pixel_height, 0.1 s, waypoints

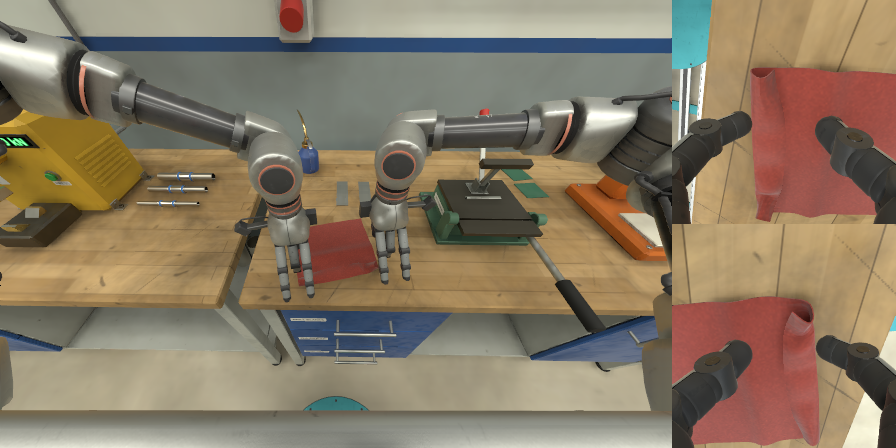R 104 425 326, 1 100 1, 18 0 -98, 39, tips 0 -29 145, 23 102 129, 0 28 146, -23 102 129. L -89 426 289, 1 100 0, -17 0 99, 39, tips 0 29 145, 23 -102 129, 0 -28 146, -23 -102 129. Base. Head 0 48. Camera 521, 0 74 67, 100 0 0

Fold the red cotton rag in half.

R377228100500497501501t500500500i500499501m500500500r500500500 L292239100501496500501t500501500i500500500m500499500r500500500 B500500500 E496500
